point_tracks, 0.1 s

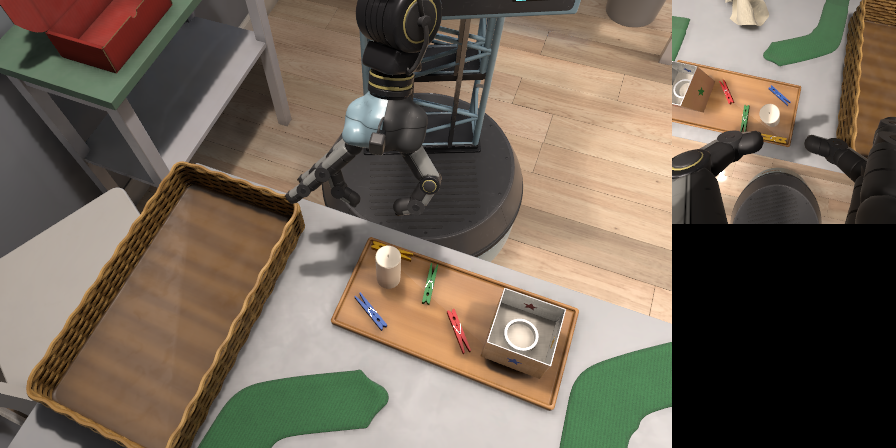R 61 -27 854, -6 86 51, -97 -18 19, 50, tips 0 -37 160, 30 122 159, 0 36 161, -30 122 159. Camera 889, -9 -49 -87
0: (384.0, 130.5, 0.793)
1: (398.2, 209.5, 0.848)
2: (352.9, 201.4, 0.861)
3: (0.000, -0.037, 0.160)
4: (0.030, 0.122, 0.159)
5: (0.000, 0.036, 0.161)
6: (-0.030, 0.122, 0.159)

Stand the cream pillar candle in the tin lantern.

0: (384.8, 133.6, 0.798)
1: (400.4, 211.8, 0.852)
2: (355.1, 204.4, 0.865)
4: (0.030, 0.126, 0.155)
6: (-0.030, 0.126, 0.155)
